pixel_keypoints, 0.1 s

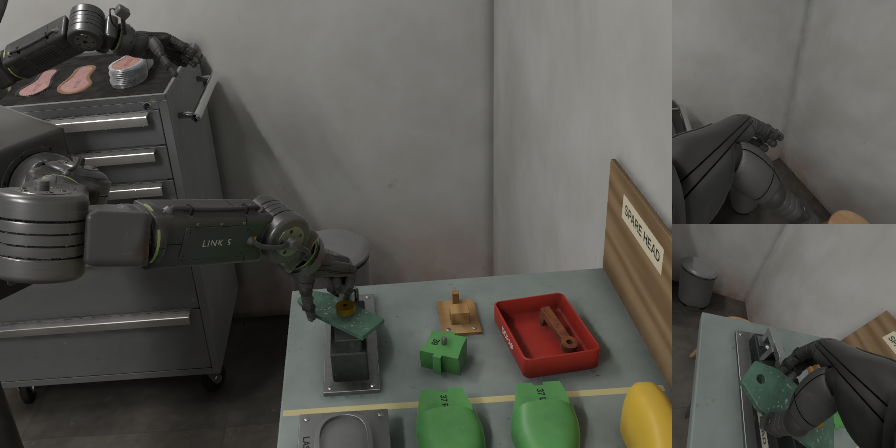R -15 115 1168, 4 86 50, 67 -40 63, 44, tips 12 10 105, 20 66 105, 5 67 105, -9 34 48, -18 35 43. L -304 -323 1632, 78 63 5, -35 49 -80, 81, tips 13 10 103, 18 -89 104, 3 -89 105, -11 -90 102, -24 -88 86. Base. Camera 1558, -9 -88 -47

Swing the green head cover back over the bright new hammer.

R487510495477625502500602494t503531493i499485497m499484495r500501499l500500500 L304204500338274500362249500 B500500500
